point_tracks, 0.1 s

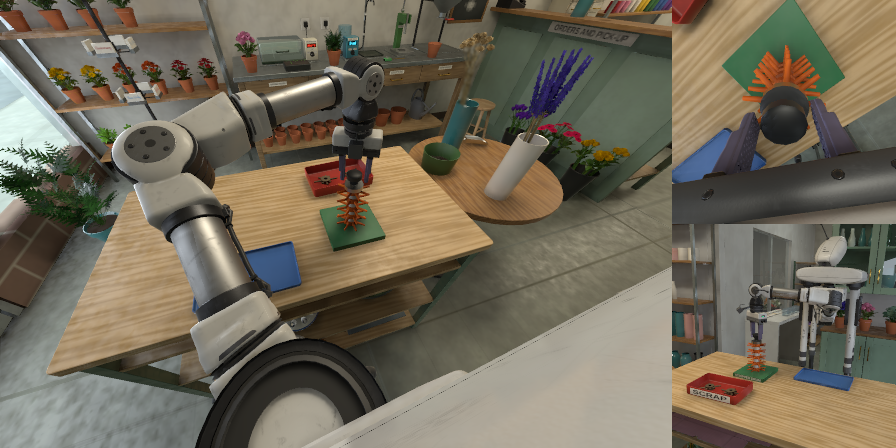R 49 -128 595, -1 67 75, 99 13 -11, 52. Base. Camera 560, 0 -66 -75
0: (357.2, 131.0, 0.506)
1: (340.1, 173.5, 0.599)
2: (367.2, 176.3, 0.591)
base: (0.000, 0.000, 0.000)

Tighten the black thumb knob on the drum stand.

0: (357.2, 130.9, 0.506)
1: (340.8, 177.4, 0.588)
2: (366.3, 172.5, 0.603)
